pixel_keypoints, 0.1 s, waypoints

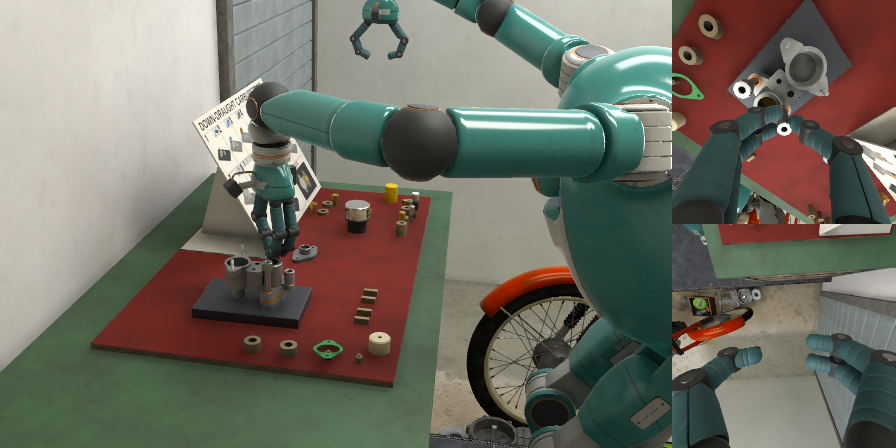R 105 -407 1779, -2 92 39, -98 -9 16, 42, tips 0 -30 129, 12 29 130, -12 29 130. L -104 37 1184, -2 92 39, -57 -33 75, 8, tips 0 14 145, 12 -9 145, -12 -13 147. Base. Camera 610, 2 -92 -39

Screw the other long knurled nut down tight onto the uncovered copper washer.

R544177500553253500531252499t500500500i500500500m500500500 L436429499433529496442534503t500495498i500500500m500504499 B501500500
